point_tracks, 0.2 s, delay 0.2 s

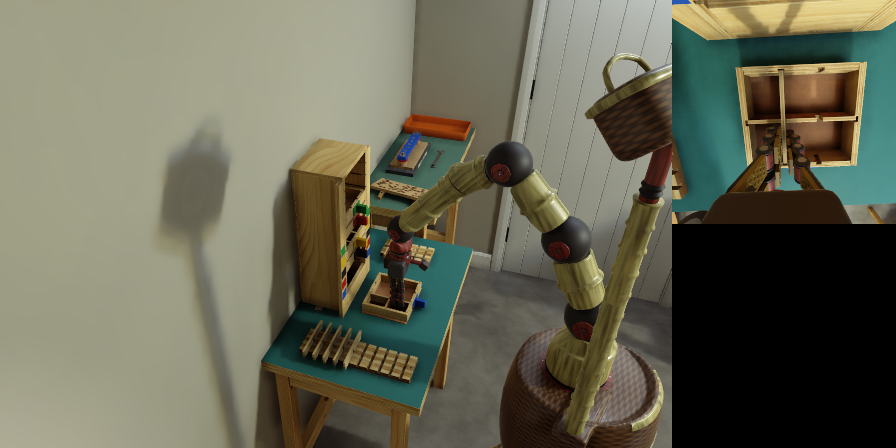R 201 243 1817, 3 83 56, 38 -53 76, 5. Base. Camera 1268, -3 -82 -56
0: (398.4, 269.4, 1.750)
1: (396.1, 300.9, 1.808)
2: (398.4, 296.1, 1.827)
base: (0.000, 0.000, 0.000)

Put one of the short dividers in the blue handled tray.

0: (398.5, 269.4, 1.749)
1: (395.7, 302.2, 1.803)
2: (399.1, 294.8, 1.831)
